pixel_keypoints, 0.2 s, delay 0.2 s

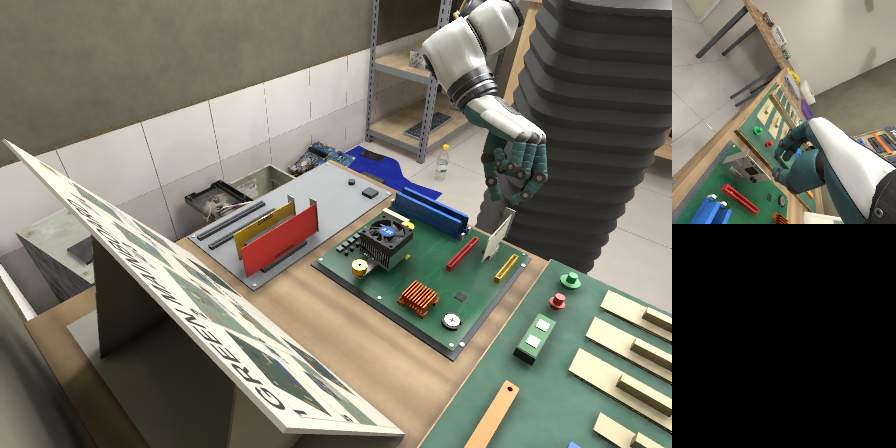R 249 -45 583, -5 97 23, 77 19 -61, 14, tips 15 32 124, 24 61 125, 6 61 125, -10 40 66, -22 39 60. Base. Camera 441, 1 -78 -62

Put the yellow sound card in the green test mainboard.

R683325500660450497681455502t500500500i500500500m500500500r500500500l500500500 B504474500
